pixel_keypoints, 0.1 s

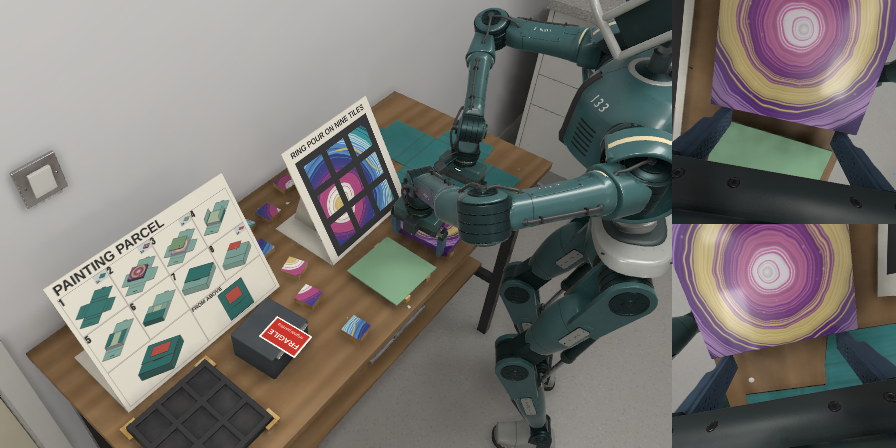R 301 -62 1577, -7 76 64, -80 -43 43, 110. L 196 37 1479, 7 61 79, 80 44 -41, 110. Base. Camera 1129, 0 -70 -71

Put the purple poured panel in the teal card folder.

R625397492639473491594442491 L584467494606533495560496495 B500500500
